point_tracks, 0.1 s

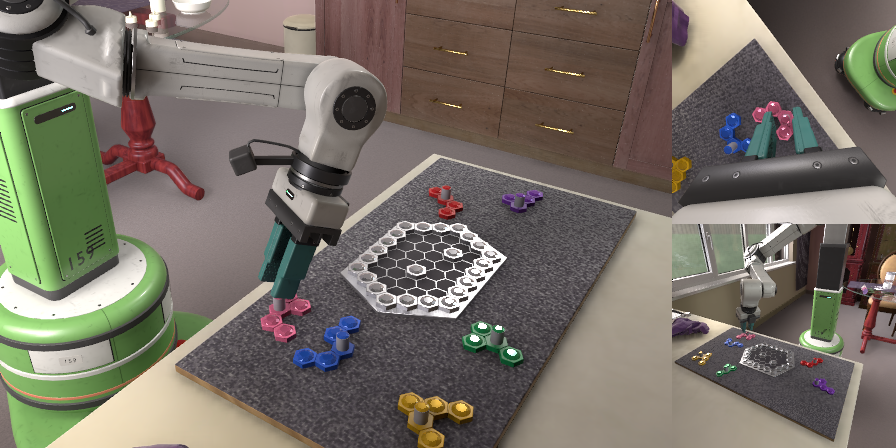R -67 65 792, -35 88 32, -47 -46 76, 26. Base. Camera 524, 0 -86 -52
0: (312.1, 186.3, 0.754)
1: (285.9, 289.2, 0.774)
2: (269.9, 268.7, 0.809)
base: (0.000, 0.000, 0.000)

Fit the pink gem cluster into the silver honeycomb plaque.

0: (312.3, 196.8, 0.761)
1: (286.4, 298.6, 0.781)
2: (270.5, 277.8, 0.816)
